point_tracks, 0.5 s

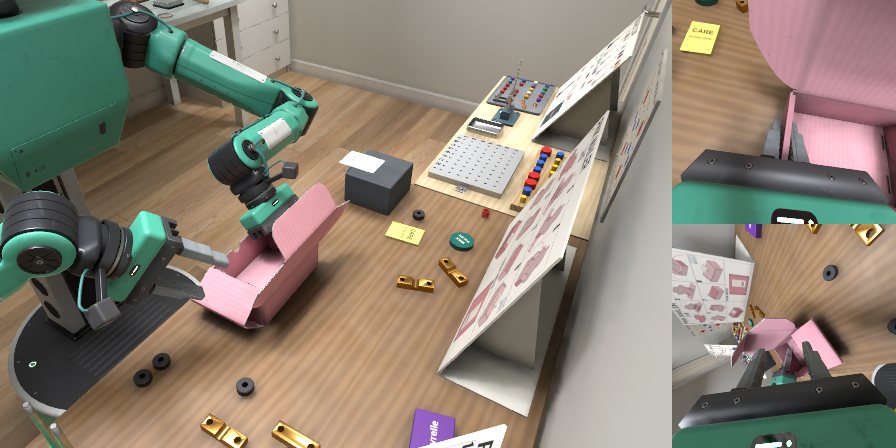R -178 72 656, 68 29 68, -61 74 29, 52. L -68 53 906, 55 80 25, -48 54 -69, 11. Base. Camera 632, 2 -78 -63
0: (120.3, 253.1, 0.575)
1: (220.1, 256.1, 0.645)
2: (192.1, 293.3, 0.666)
10: (262.2, 199.6, 0.876)
11: (294.8, 255.6, 0.895)
12: (303.6, 246.0, 0.917)
base: (0.000, 0.000, 0.000)

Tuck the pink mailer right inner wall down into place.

0: (124.8, 286.6, 0.666)
1: (213.0, 275.3, 0.738)
2: (198.9, 329.9, 0.723)
10: (261.9, 204.9, 0.885)
11: (295.7, 259.7, 0.901)
12: (304.3, 250.1, 0.923)
